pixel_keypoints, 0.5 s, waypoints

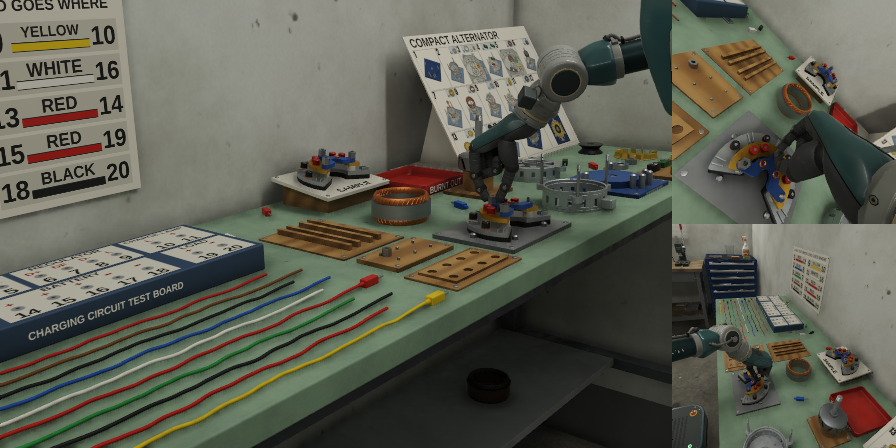R 259 -50 1324, 4 97 26, -84 -10 53, 1, tips 14 35 124, 16 58 125, 7 44 63, -10 42 56, -22 42 51. Base. Camera 368, -4 -96 -27

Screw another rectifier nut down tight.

R655346499656456498654452501t503510497i501490497m500500500r499501499l500500500 B500500500
